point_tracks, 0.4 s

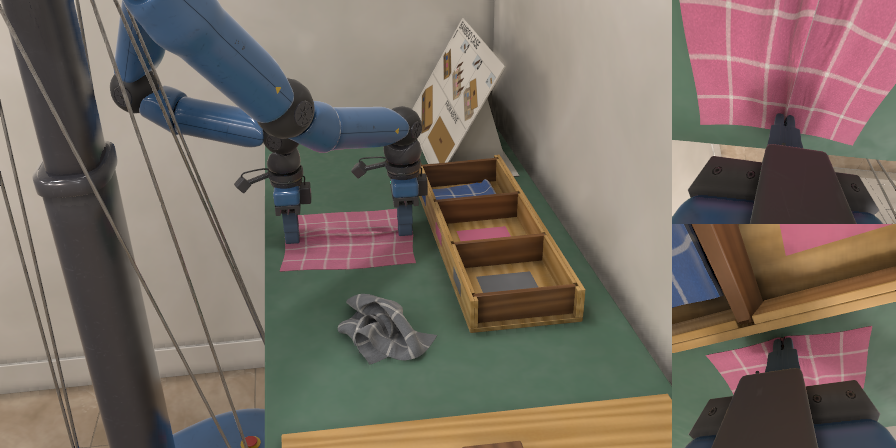R 141 9 1673, 7 88 47, 2 47 -88, 2. L -89 25 1676, 7 88 48, 1 48 -88, 3. Base. Camera 825, -7 -88 -47
0: (402.5, 174.0, 1.616)
1: (403.7, 224.7, 1.683)
2: (404.7, 229.9, 1.663)
10: (285.7, 182.4, 1.619)
11: (291.1, 237.9, 1.666)
12: (291.5, 232.5, 1.686)
base: (0.000, 0.000, 0.000)

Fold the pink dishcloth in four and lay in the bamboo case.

0: (402.8, 172.4, 1.614)
1: (404.0, 223.6, 1.679)
2: (404.9, 228.2, 1.662)
10: (285.6, 180.4, 1.618)
11: (291.0, 235.7, 1.667)
12: (291.4, 231.0, 1.684)
